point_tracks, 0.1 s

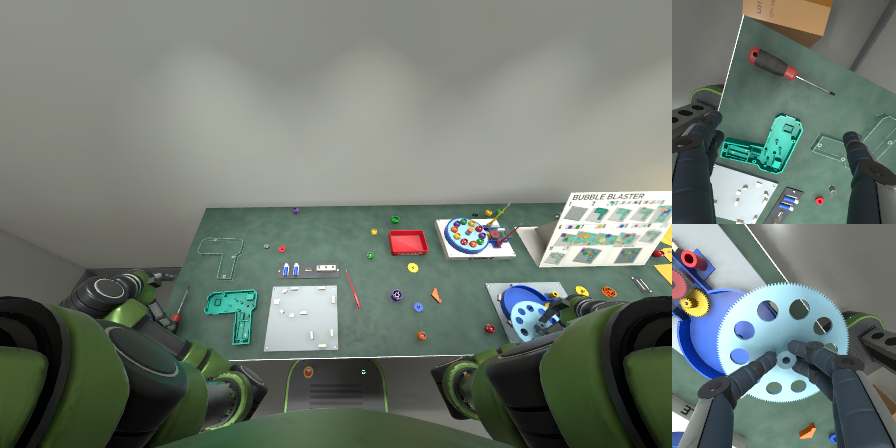R 616 299 664, -3 62 78, -55 64 -53, 12, tips 0 -16 145, 12 13 146, -12 15 146. L -481 221 642, 0 57 82, -34 -77 54, 126, tips 0 75 145, 12 -74 147, -12 -74 147. Base. Head 0 54. Camera 1565, 0 -58 -81
0: (578.2, 311.0, 0.571)
1: (543.1, 319.0, 0.673)
2: (542.5, 328.6, 0.656)
3: (0.000, -0.016, 0.145)
4: (0.012, 0.013, 0.146)
5: (-0.012, 0.015, 0.146)
10: (137.2, 285.8, 0.544)
11: (168.9, 277.3, 0.682)
12: (165.7, 326.2, 0.603)
13: (0.000, 0.075, 0.145)
14: (0.012, -0.074, 0.147)
15: (-0.012, -0.074, 0.147)
base: (0.000, 0.000, 0.000)
head: (0.000, 0.950)

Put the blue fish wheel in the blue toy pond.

0: (577.7, 298.6, 0.591)
1: (543.5, 310.0, 0.690)
2: (543.2, 315.7, 0.679)
3: (0.000, -0.009, 0.142)
4: (0.012, 0.009, 0.145)
5: (-0.012, 0.008, 0.144)
10: (137.4, 285.7, 0.544)
11: (169.0, 277.2, 0.682)
12: (165.7, 326.1, 0.603)
